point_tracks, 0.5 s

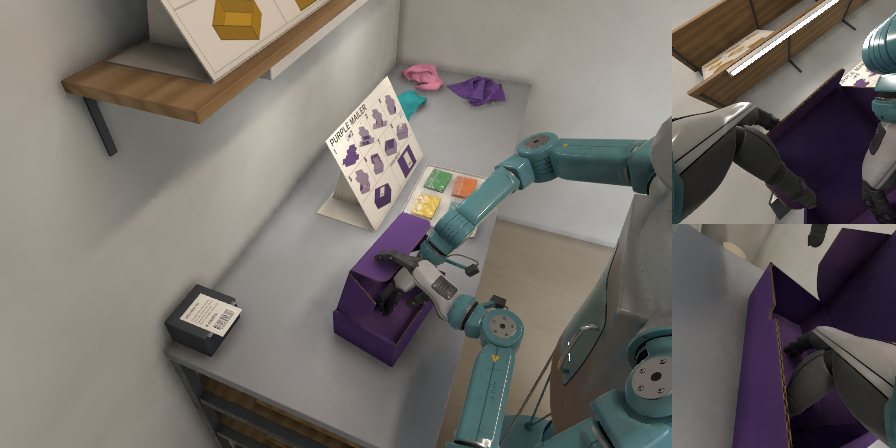R 169 190 1066, -1 73 68, -92 26 -29, 96, tips 15 -10 122, 21 104 125, 4 107 125. L 124 111 883, -57 12 81, 49 84 22, 96, tips 15 12 123, 22 -105 124, 4 -107 125. Base. Camera 1667, -2 -73 -68
0: (411.3, 268.8, 0.985)
1: (425.9, 294.4, 1.083)
2: (383.8, 309.4, 1.049)
3: (0.015, -0.010, 0.122)
4: (0.021, 0.104, 0.125)
5: (0.004, 0.107, 0.125)
10: (443.2, 277.8, 0.785)
11: (410.2, 302.0, 0.896)
12: (383.5, 254.8, 0.870)
13: (0.015, 0.012, 0.123)
14: (0.022, -0.105, 0.124)
15: (0.004, -0.107, 0.125)
base: (0.000, 0.000, 0.000)

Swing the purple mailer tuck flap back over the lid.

0: (410.3, 271.8, 0.992)
1: (424.6, 297.0, 1.088)
2: (386.4, 311.5, 1.060)
3: (0.016, -0.008, 0.123)
4: (0.021, 0.106, 0.125)
5: (0.005, 0.104, 0.127)
10: (434.6, 286.6, 0.813)
11: (404.1, 309.7, 0.923)
12: (377.7, 264.1, 0.898)
13: (0.015, 0.013, 0.123)
14: (0.021, -0.103, 0.125)
15: (0.004, -0.105, 0.125)
